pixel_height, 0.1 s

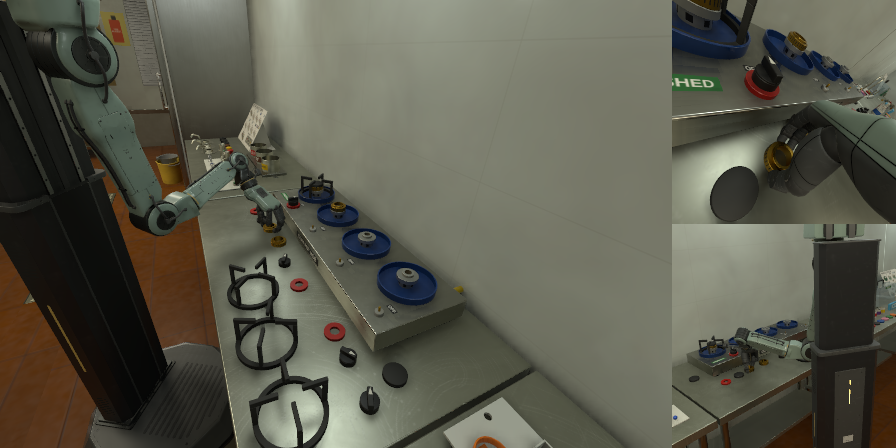R -231 584 1025, 0 100 0, 88 0 -47, 46, tips 20 22 148, 31 87 150, 8 87 150, -13 48 77. Base. Camera 603, 2 48 88, 100 -4 0

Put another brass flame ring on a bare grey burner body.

R269224019500500500484t502530493i499486497m499485495r500500497 B500500500
